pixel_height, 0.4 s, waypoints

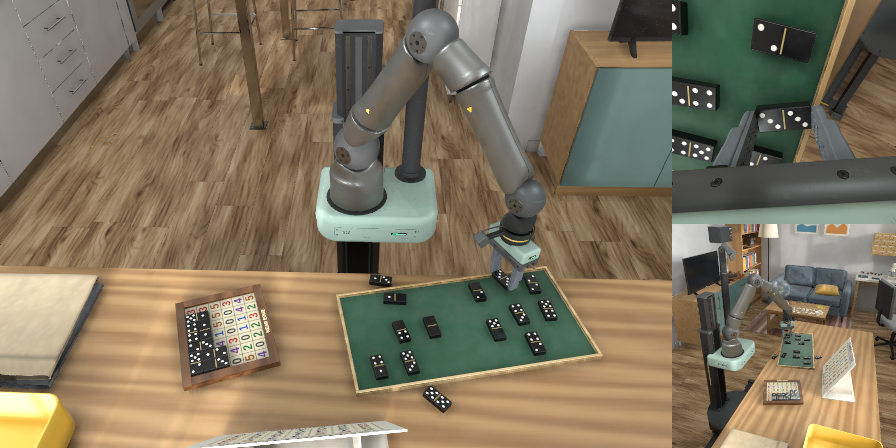R 356 873 799, 0 100 0, -45 0 89, 50. Base. Camera 912, -2 66 75, 100 3 0

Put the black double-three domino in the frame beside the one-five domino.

R474269066500487500492 B500500500
